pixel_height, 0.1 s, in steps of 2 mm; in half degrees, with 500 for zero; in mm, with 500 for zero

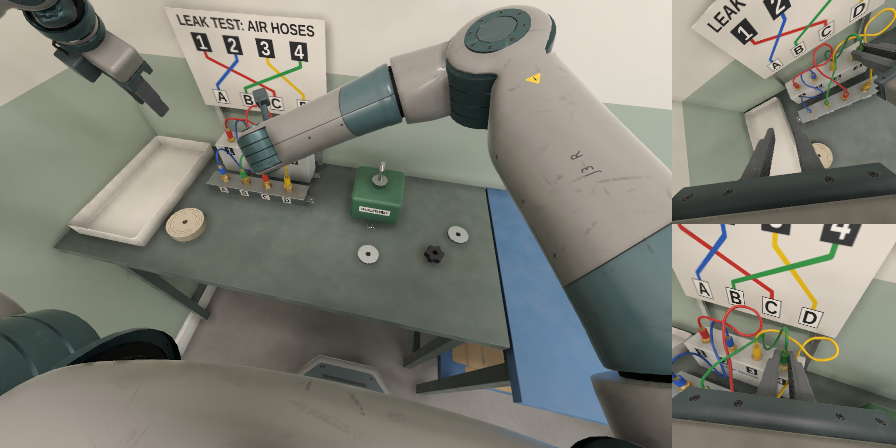R -121 421 574, 0 53 85, 100 0 0, 14. L -364 275 487, -14 86 48, 85 36 -40, 34. Camera 1396, 0 82 58, 100 0 0

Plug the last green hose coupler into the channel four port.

R292136485505501500486 L149101560
